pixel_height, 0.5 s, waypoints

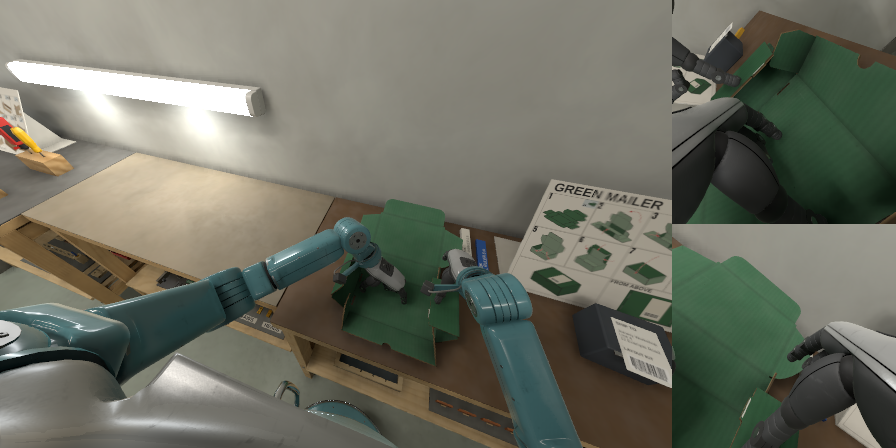R 267 499 287, 0 98 18, 38 -17 91, 72, tips 16 -13 122, 15 105 124, 6 43 74. L 130 573 276, 0 100 0, -95 0 31, 67, tips 17 9 122, 15 -102 124, 7 -44 74. Base. Head 19 47. Camera 587, 0 73 69, 100 0 0

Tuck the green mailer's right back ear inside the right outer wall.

R442270111503513498504t498498499i500500500m500500500 L380296000502499507485t501499500i499512502m500500500 B500500500
